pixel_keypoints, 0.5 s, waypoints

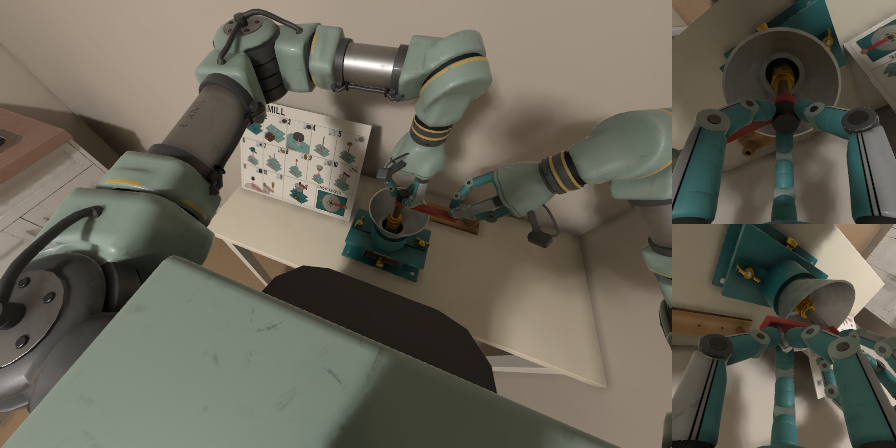R 255 -29 469, -49 28 83, -79 -55 -28, 5, tips 0 -12 145, 9 6 146, -8 6 146. L 149 -65 491, 0 53 85, -93 -32 20, 22, tips 0 19 146, 15 -9 145, -18 -10 146. Base. Camera 639, 0 -53 -85

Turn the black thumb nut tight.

R688442499625484501615472497t501506498i477492484m522490484 L584388497565447504569462493t500489495i490506495m514508493 B500500500
